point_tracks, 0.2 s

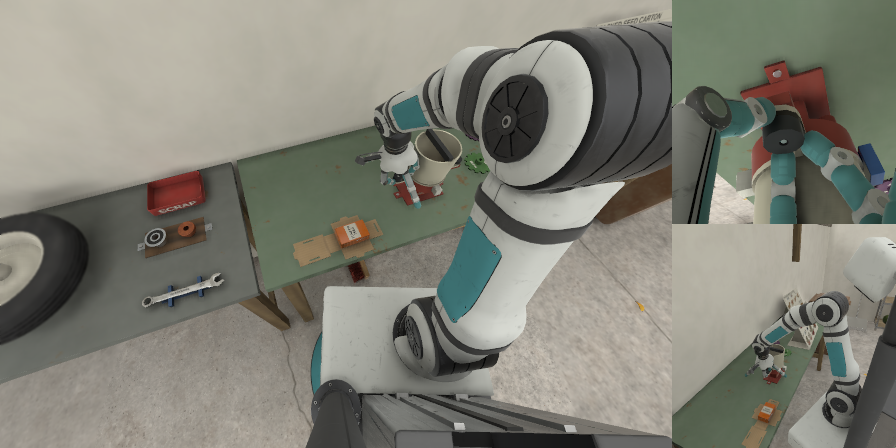R 190 -147 785, 26 34 90, 74 -67 4, 26, tips 0 -23 147, 113 -36 129, 12 16 147, -12 16 147, -113 -37 129. Base. Camera 1581, 0 -48 -88
0: (395.6, 151.5, 0.677)
1: (391.8, 179.8, 0.784)
2: (402.8, 169.8, 0.786)
3: (0.000, -0.023, 0.147)
4: (0.113, -0.036, 0.129)
5: (0.012, 0.016, 0.147)
6: (-0.012, 0.016, 0.147)
7: (-0.113, -0.037, 0.129)
base: (0.000, 0.000, 0.000)

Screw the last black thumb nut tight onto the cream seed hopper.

0: (395.3, 151.3, 0.678)
1: (393.8, 177.6, 0.786)
2: (400.9, 172.4, 0.786)
3: (0.000, 0.010, 0.123)
4: (0.107, -0.034, 0.134)
5: (-0.006, -0.008, 0.127)
6: (0.005, -0.008, 0.127)
7: (-0.107, -0.035, 0.134)
